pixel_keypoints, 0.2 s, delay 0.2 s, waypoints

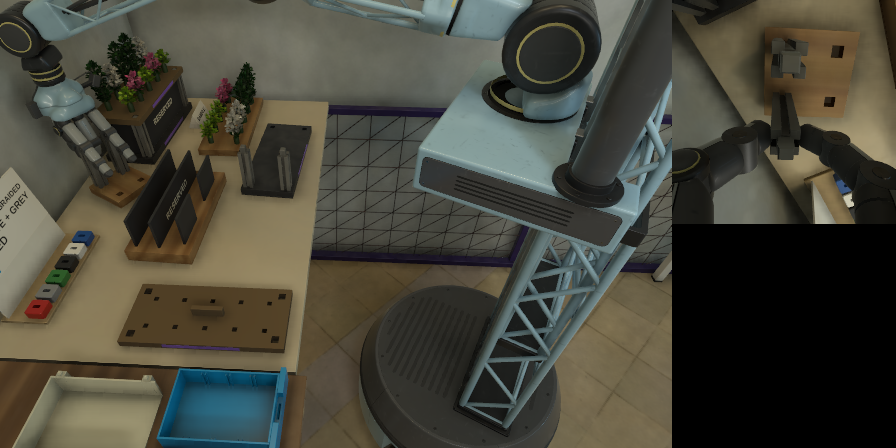R -579 -167 1024, 3 72 69, 85 35 -39, 18, tips 0 -21 176, 30 123 159, 0 20 178, -30 118 163. Base. Camera 1521, 0 -71 -70

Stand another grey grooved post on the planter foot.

R216283454237356455244360461t500517493i500487510m500475489r500492507 B501500500
